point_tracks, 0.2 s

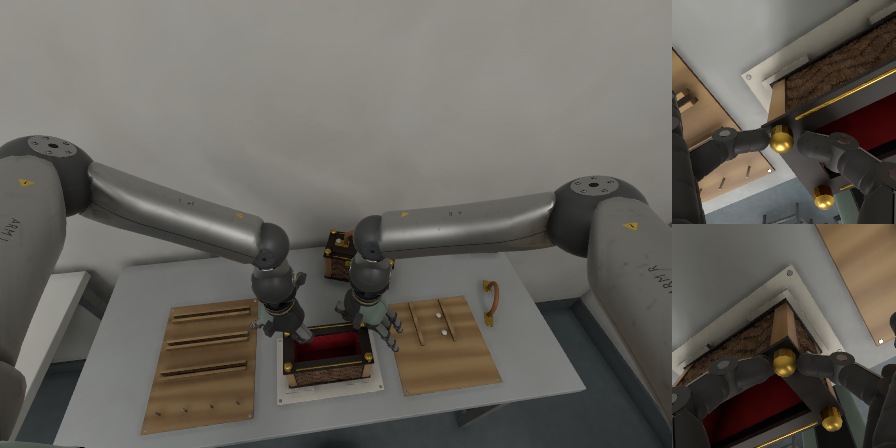R 63 238 732, 0 66 75, 92 29 -26, 18, tips 0 -19 128, 23 84 142, 0 17 130, -23 87 141. L -110 254 718, 0 66 75, 89 35 -31, 19, tips 0 19 128, 23 -86 142, 0 -18 131, -23 -86 142. Base. Camera 830, 0 -66 -75
0: (364.9, 299.3, 0.642)
1: (353.9, 320.4, 0.737)
2: (369.1, 326.4, 0.727)
3: (0.000, -0.019, 0.128)
4: (0.023, 0.084, 0.142)
5: (0.000, 0.017, 0.130)
6: (-0.023, 0.087, 0.141)
10: (280.9, 308.8, 0.628)
11: (294.8, 336.1, 0.712)
12: (280.9, 328.5, 0.724)
13: (0.000, 0.019, 0.128)
14: (0.023, -0.086, 0.142)
15: (0.000, -0.018, 0.131)
16: (-0.023, -0.086, 0.142)
base: (0.000, 0.000, 0.000)

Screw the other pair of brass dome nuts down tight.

0: (365.1, 299.6, 0.642)
1: (352.1, 324.4, 0.731)
2: (370.9, 323.1, 0.733)
3: (0.000, -0.022, 0.128)
4: (0.023, 0.090, 0.139)
5: (0.000, 0.020, 0.130)
6: (-0.023, 0.091, 0.138)
10: (280.2, 309.3, 0.628)
11: (296.6, 332.9, 0.718)
12: (277.9, 332.4, 0.718)
13: (0.000, 0.021, 0.128)
14: (0.023, -0.089, 0.140)
15: (0.000, -0.021, 0.130)
16: (-0.023, -0.090, 0.139)
